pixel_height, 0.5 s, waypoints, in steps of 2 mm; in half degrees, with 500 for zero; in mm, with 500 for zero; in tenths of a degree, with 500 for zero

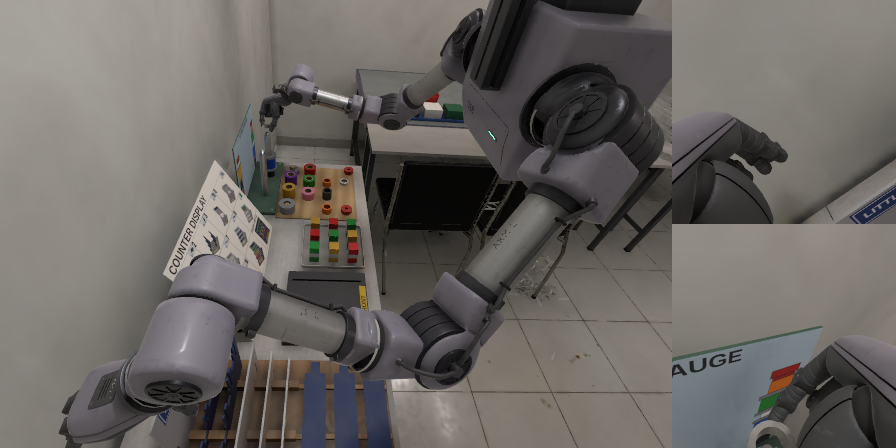R -211 581 1146, -25 94 -24, -65 2 76, 20, tips 15 19 124, 22 63 126, 5 45 64, -12 43 57, -28 40 51. L -218 487 158, 0 100 2, 100 0 2, 96, tips 15 12 123, 26 -105 124, 5 -106 125, -16 -106 122, -40 -102 103. Base. Camera 1633, 5 68 74, 100 -7 0

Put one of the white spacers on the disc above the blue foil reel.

R266129516500500500485t502507499i499492498m500500502r500499502l500499501 L141407573
